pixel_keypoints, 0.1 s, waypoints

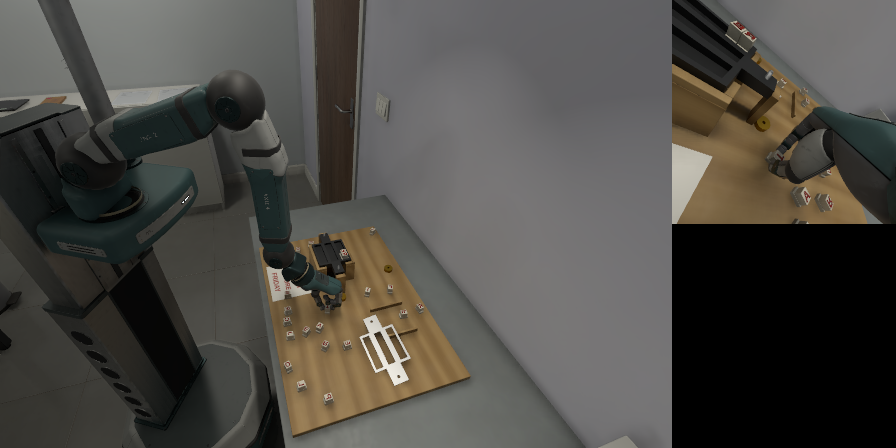R -23 230 907, 0 81 58, 100 1 -2, 4, tips 15 32 124, 16 59 125, 7 43 72. Base. Camera 773, 1 -79 -61

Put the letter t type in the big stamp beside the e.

R482564545489624497493620504t500501499i500498500m500500500 B500500501
